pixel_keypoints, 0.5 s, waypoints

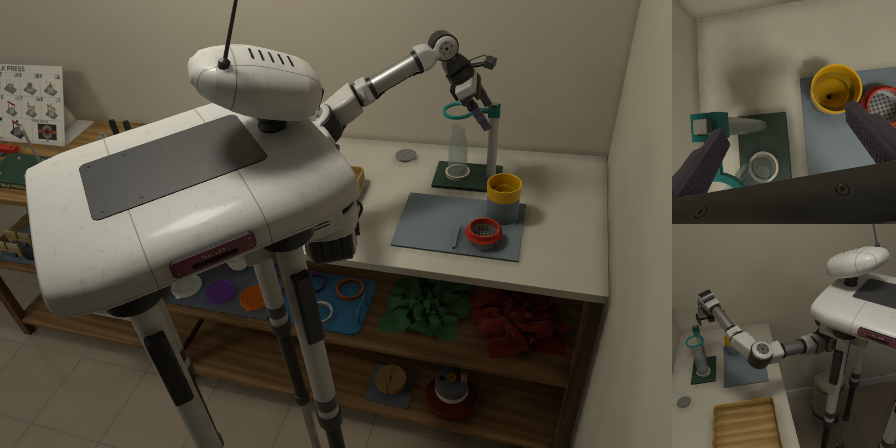R 398 -293 1561, 59 67 44, -20 66 -72, 110. Base. Camera 1104, -12 -76 -64

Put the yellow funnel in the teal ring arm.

R639387514663410511668452510 B500500500
